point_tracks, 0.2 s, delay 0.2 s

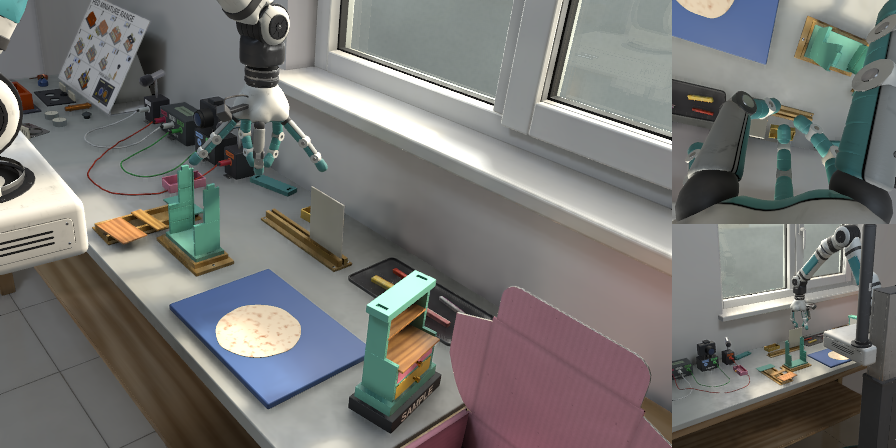R -140 -112 1208, -8 88 46, -5 -47 88, 26, tips 0 -21 146, 113 -37 129, 12 17 147, -12 17 147, -113 -36 129. Base. Camera 1461, 7 -88 -47
0: (260.3, 98.4, 1.153)
1: (258.0, 166.8, 1.188)
2: (259.4, 157.2, 1.229)
3: (0.000, -0.021, 0.146)
4: (0.113, -0.037, 0.129)
5: (0.012, 0.017, 0.147)
6: (-0.012, 0.017, 0.147)
7: (-0.113, -0.036, 0.129)
base: (0.000, 0.000, 0.000)

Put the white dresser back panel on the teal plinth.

0: (312.7, 103.6, 1.176)
1: (301.9, 169.0, 1.216)
2: (316.4, 162.0, 1.249)
3: (0.000, -0.020, 0.146)
4: (0.113, -0.036, 0.128)
